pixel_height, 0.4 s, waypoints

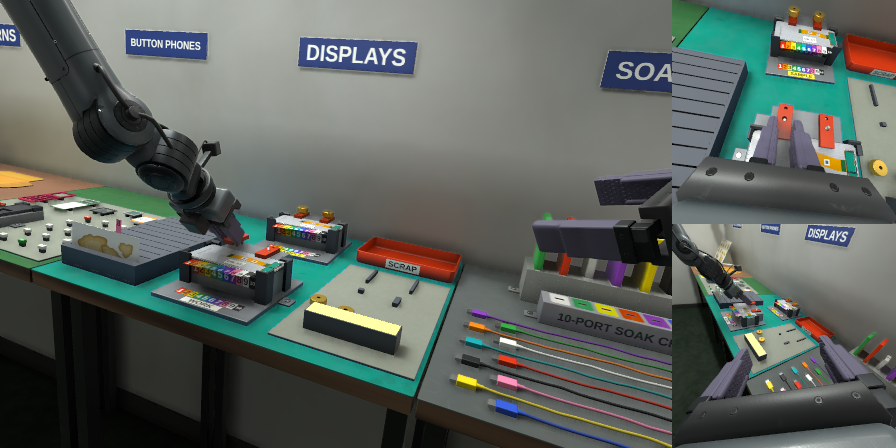R 241 66 390, -45 26 85, 76 -38 52, 94. L -168 229 737, 28 67 69, 93 0 -38, 21. Base. Camera 316, 3 25 97, 99 -10 0

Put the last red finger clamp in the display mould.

L229238076500500500479
